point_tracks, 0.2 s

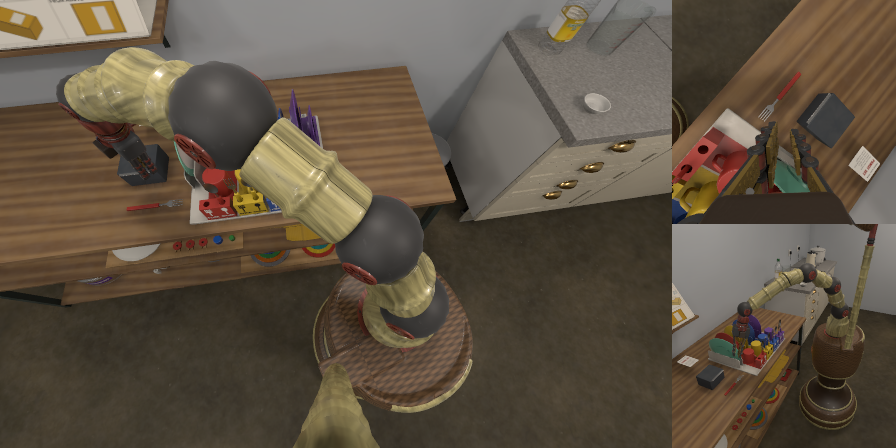R -532 -155 768, -27 27 92, -76 -65 -2, 18. Base. Camera 837, 1 -40 -92
0: (123.9, 143.6, 0.657)
1: (148.2, 171.5, 0.768)
2: (137.5, 162.5, 0.767)
base: (0.000, 0.000, 0.000)

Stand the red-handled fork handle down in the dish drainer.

0: (122.3, 150.1, 0.678)
1: (145.6, 178.5, 0.786)
2: (137.4, 168.7, 0.789)
